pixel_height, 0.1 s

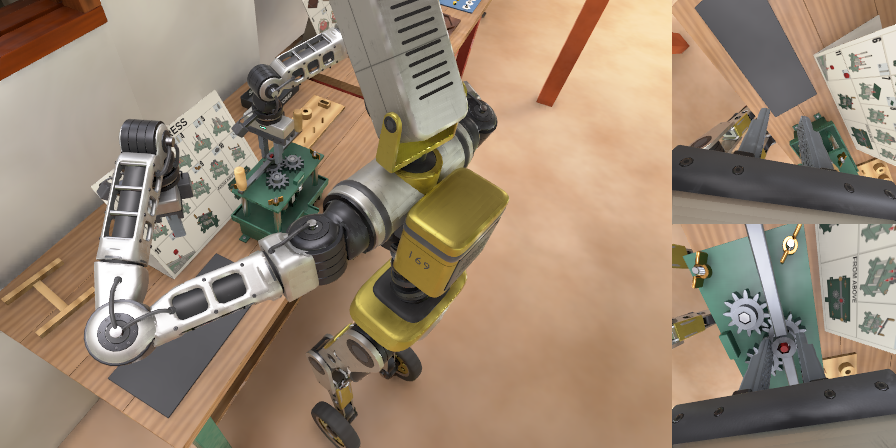R -124 752 796, 0 100 0, -88 0 47, 29. L -273 669 513, 0 100 0, -29 0 96, 34. Base. Camera 975, 4 79 61, 100 -5 0

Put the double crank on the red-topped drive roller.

R271155220500500500471 L177221306 B500500500
